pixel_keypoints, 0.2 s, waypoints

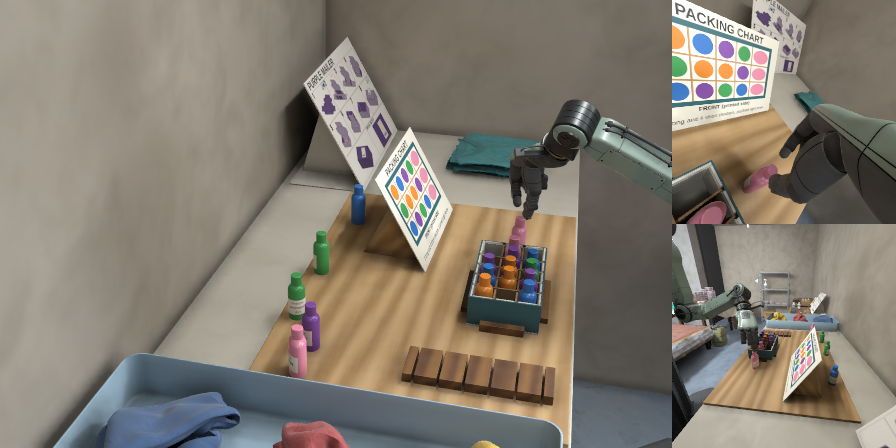R 380 -39 1756, -2 86 50, -20 -50 84, 16, tips 19 32 149, 21 81 151, 8 52 89, -13 49 79. Base. Camera 908, 0 -89 -46

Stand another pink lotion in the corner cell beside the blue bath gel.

R691401504686485505680475502t500500500i500500500m500499499r500500500 B500500500
